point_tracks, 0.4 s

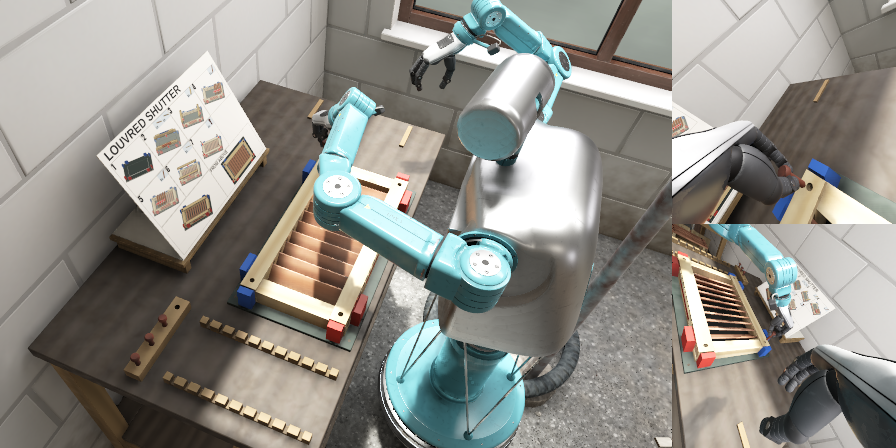R 250 -366 1394, -7 64 76, -99 6 -15, 48, tips 15 15 124, 21 78 125, 4 78 125. L -28 -208 1404, -7 64 76, 69 58 -43, 0, tips 15 -37 124, 16 -57 125, 7 -44 63. Base. Camera 1040, 7 -65 -76
0: (440.2, 42.3, 1.302)
1: (442.5, 83.2, 1.399)
2: (417.6, 83.9, 1.389)
3: (0.015, 0.015, 0.124)
4: (0.021, 0.078, 0.125)
5: (0.004, 0.078, 0.125)
10: (326.9, 107.6, 1.313)
11: (327.0, 146.2, 1.400)
12: (321.8, 142.3, 1.409)
13: (0.015, -0.037, 0.124)
14: (0.016, -0.057, 0.125)
15: (0.007, -0.044, 0.063)
base: (0.000, 0.000, 0.000)

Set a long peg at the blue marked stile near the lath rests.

0: (440.2, 42.3, 1.302)
1: (442.5, 83.2, 1.398)
2: (417.5, 83.9, 1.388)
10: (328.7, 111.7, 1.313)
11: (328.2, 148.8, 1.404)
12: (323.1, 144.7, 1.412)
13: (0.017, -0.047, 0.120)
14: (0.018, -0.046, 0.121)
